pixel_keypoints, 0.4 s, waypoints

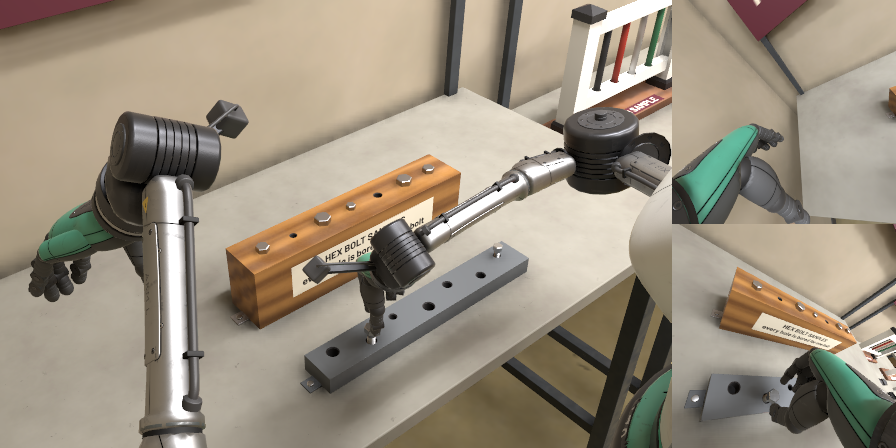R 52 131 1091, 2 80 59, -15 -59 80, 18, tips 15 24 124, 16 70 125, 6 43 74, -10 40 66, -21 39 59. L -205 68 722, 2 80 60, 88 28 -39, 96, tips 15 12 123, 21 -106 124, 4 -106 125, -13 -107 122, -28 -104 102. Base. Camera 837, -1 -80 -60

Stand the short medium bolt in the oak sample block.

R536552511538658513533637508t500505500i500497500m500500499r500500500l500500501 L258448500 B500499500
